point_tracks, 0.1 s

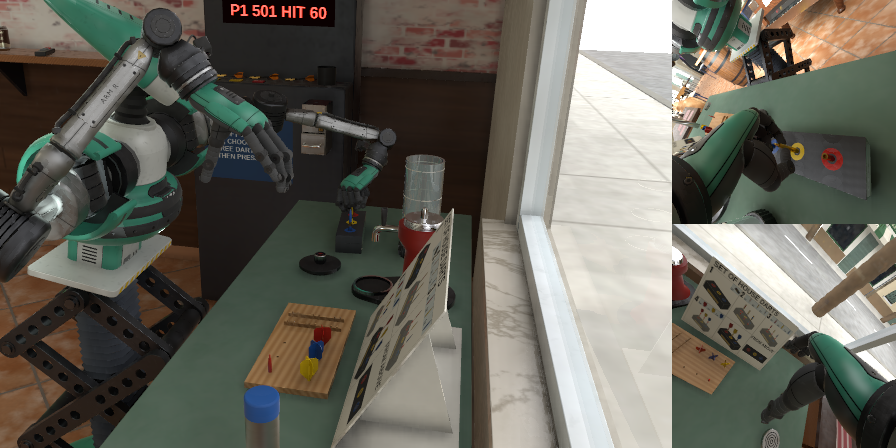R -131 -67 893, -2 93 36, 99 8 -14, 96, tips 15 -12 123, 21 106 124, 4 106 125, -13 107 122, -28 104 102. L 46 -29 1718, 2 96 28, 84 -17 51, 0, tips 19 -36 105, 19 -56 108, 6 -45 63, -10 -42 56, -22 -42 51. Base. Camera 669, 2 -93 -36
0: (241.2, 92.0, 0.850)
1: (205.3, 173.6, 0.902)
2: (283.4, 179.1, 0.885)
3: (0.015, -0.012, 0.123)
4: (0.021, 0.106, 0.124)
5: (0.004, 0.106, 0.125)
6: (-0.013, 0.107, 0.122)
7: (-0.028, 0.104, 0.102)
10: (351.0, 169.7, 1.684)
11: (354.6, 211.9, 1.723)
12: (348.6, 213.1, 1.713)
13: (0.019, -0.036, 0.105)
14: (0.019, -0.056, 0.108)
15: (0.006, -0.045, 0.063)
16: (-0.010, -0.042, 0.056)
17: (-0.022, -0.042, 0.051)
base: (0.000, 0.000, 0.000)

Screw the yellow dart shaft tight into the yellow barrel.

0: (241.2, 92.1, 0.850)
1: (205.2, 173.7, 0.901)
2: (283.4, 179.2, 0.885)
10: (351.2, 164.3, 1.678)
11: (355.4, 206.7, 1.718)
12: (348.3, 208.0, 1.706)
13: (0.019, -0.032, 0.106)
14: (0.018, -0.059, 0.108)
15: (0.006, -0.044, 0.063)
17: (-0.021, -0.041, 0.052)
